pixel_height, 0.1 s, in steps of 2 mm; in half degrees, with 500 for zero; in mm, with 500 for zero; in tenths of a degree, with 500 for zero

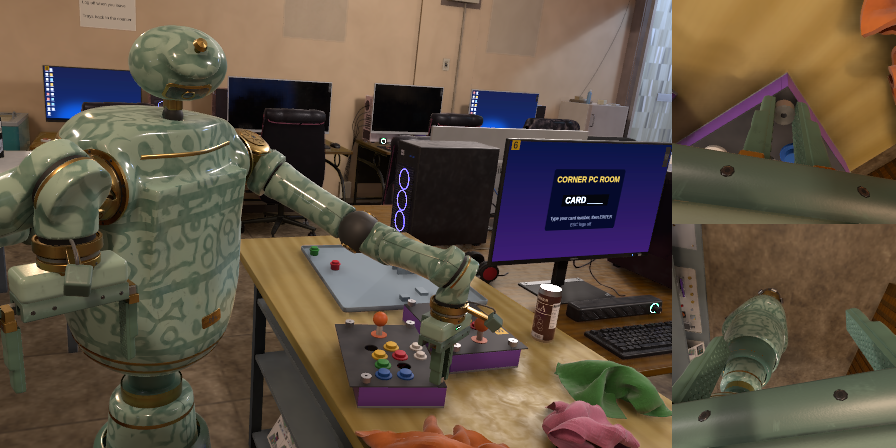R -272 352 594, 1 100 1, -74 1 -68, 110. L 236 556 978, 0 100 0, -64 0 -77, 18. Base. Camera 1463, 2 27 96, 100 -7 0

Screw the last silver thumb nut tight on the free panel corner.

R075361555 L438374453500553500482 B500500500
